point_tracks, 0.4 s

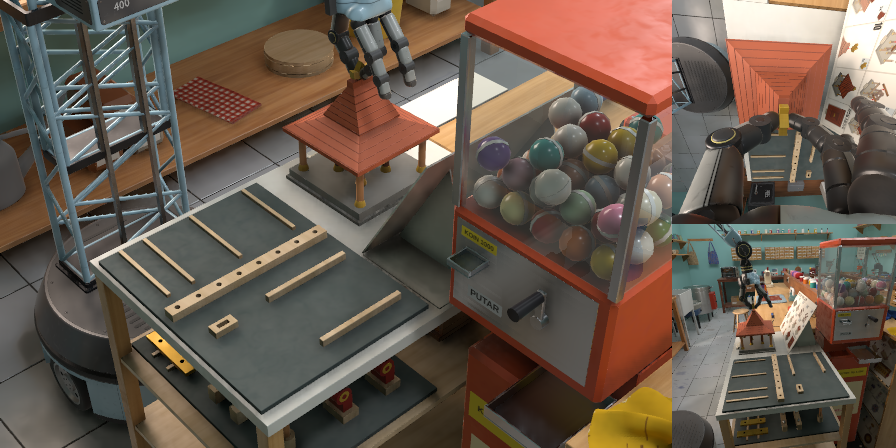R 43 -283 1890, 7 82 57, 66 39 -64, 6, tips 0 -16 175, 30 96 176, 0 12 177, -30 96 176. Camera 2041, -2 -79 -62
0: (355.1, 2.3, 1.821)
1: (354.3, 63.0, 1.898)
2: (363.9, 67.3, 1.882)
3: (0.000, -0.016, 0.175)
4: (0.030, 0.096, 0.176)
5: (0.000, 0.012, 0.177)
6: (-0.030, 0.096, 0.176)

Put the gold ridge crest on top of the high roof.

0: (355.1, 3.9, 1.823)
1: (354.0, 64.3, 1.901)
2: (364.3, 68.9, 1.883)
3: (0.000, -0.017, 0.175)
4: (0.030, 0.095, 0.176)
5: (0.000, 0.014, 0.177)
